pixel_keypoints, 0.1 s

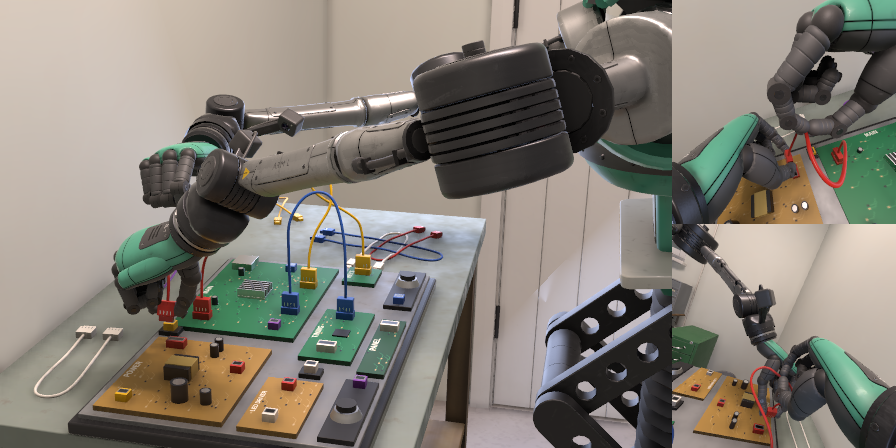R -164 7 1086, 0 91 -42, -34 -40 -85, 0, tips 18 39 107, 20 52 109, 6 45 63, -10 43 56, -22 42 51. L -192 90 1090, 1 76 65, 99 10 -13, 7, tips 15 -28 124, 16 -58 125, 7 -43 71, -9 -40 63, -21 -39 57. Base. Camera 514, 0 -95 -32

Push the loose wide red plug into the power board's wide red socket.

R359375492357523492349512492t500509495i500491495m500500501r500500500l500500500 L310512487337637487320634487t501485496i502514495m500500498r499500498l500500498 B500500500
